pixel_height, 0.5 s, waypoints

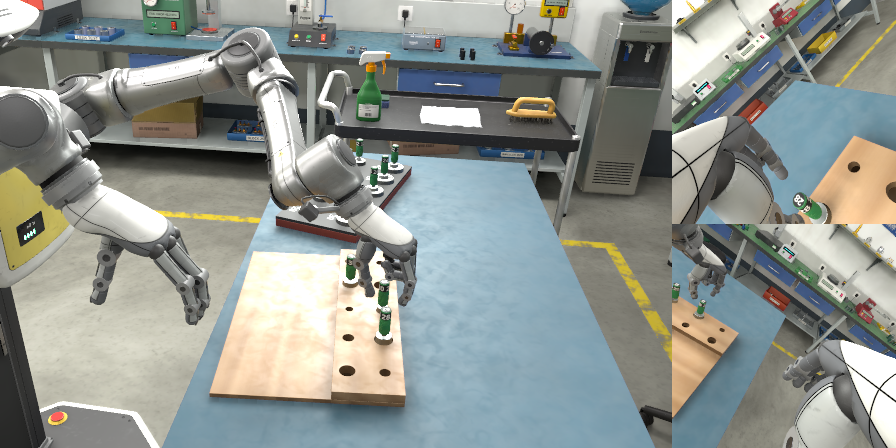R -207 433 636, 0 100 0, 99 0 -15, 104, tips 9 -10 133, 25 112 135, 7 113 135, -11 113 131. L 102 579 878, 4 100 -1, -92 4 39, 25, tips 14 -22 134, 17 -79 135, 7 -47 80, -11 -43 71. Base. Camera 694, 2 46 89, 100 -3 0

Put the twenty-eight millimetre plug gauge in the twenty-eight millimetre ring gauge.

R148295261500500500500 L386294115499500499499t500500500i500500500m500500500r500500500 B500500500
